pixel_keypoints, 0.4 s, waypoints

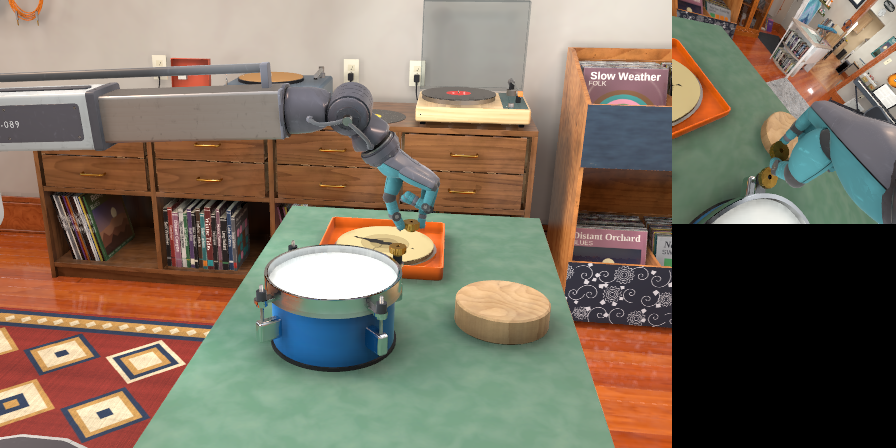R 130 -3 1209, 0 94 35, 99 -6 16, 5, tips 15 28 122, 16 64 122, 7 32 71, -8 28 65, -17 30 57. Base. Camera 592, 0 -94 -35

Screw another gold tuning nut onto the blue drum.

R566379407558492410569491411t501516495i502486497m500500500r500500498l500500501 B500500500
